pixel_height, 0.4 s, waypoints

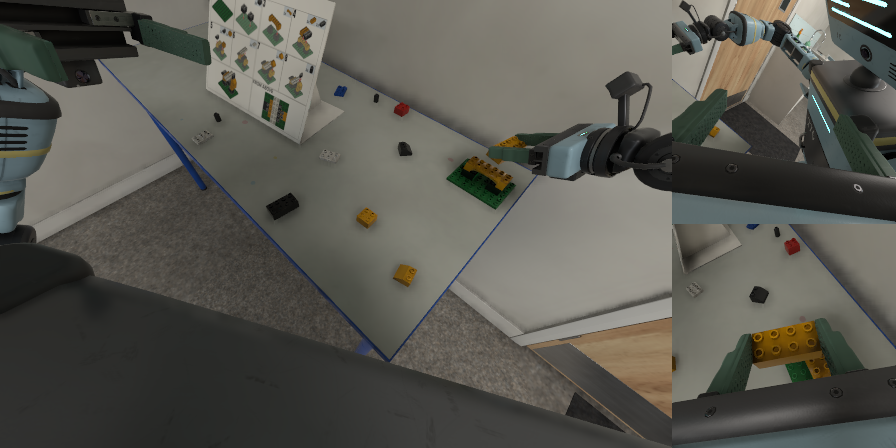R 327 317 376, -42 54 73, 87 0 50, 62. L -155 92 215, 91 7 -41, -37 -33 -87, 110. Base. Camera 452, 0 84 54, 100 0 0

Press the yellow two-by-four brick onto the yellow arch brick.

R510156102501479500490 L135051361 B500500500
